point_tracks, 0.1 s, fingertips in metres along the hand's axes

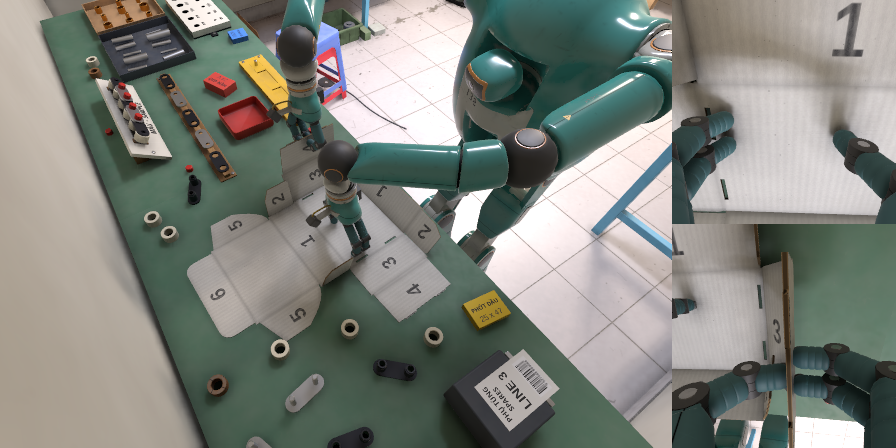R -59 -176 906, 5 64 77, -59 -60 54, 0, tips 0 -3 125, 12 13 129, -12 13 129. L 22 21 879, 8 55 83, -55 -67 50, 80, tips 0 49 145, 12 -48 146, -12 -48 147. Base. Camera 751, -1 -57 -82
0: (303.1, 100.3, 0.814)
1: (311.6, 148.3, 0.901)
2: (306.7, 144.0, 0.912)
3 thumb: (0.000, -0.003, 0.125)
4 index: (0.012, 0.013, 0.129)
5 middle: (-0.012, 0.013, 0.129)
10: (341.4, 200.0, 0.780)
11: (332.6, 217.6, 0.904)
12: (358.0, 248.2, 0.854)
13 thumb: (0.000, 0.049, 0.145)
14 index: (0.012, -0.048, 0.146)
15 middle: (-0.012, -0.048, 0.147)
base: (0.000, 0.000, 0.000)

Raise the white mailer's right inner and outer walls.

0: (311.4, 108.0, 0.795)
1: (317.8, 154.8, 0.886)
2: (312.7, 150.0, 0.895)
3 thumb: (0.000, 0.007, 0.119)
4 index: (0.012, -0.001, 0.122)
5 middle: (-0.012, 0.000, 0.122)
10: (342.6, 207.1, 0.792)
11: (334.1, 221.2, 0.918)
12: (358.9, 252.2, 0.871)
13 thumb: (0.000, 0.050, 0.146)
14 index: (0.012, -0.044, 0.148)
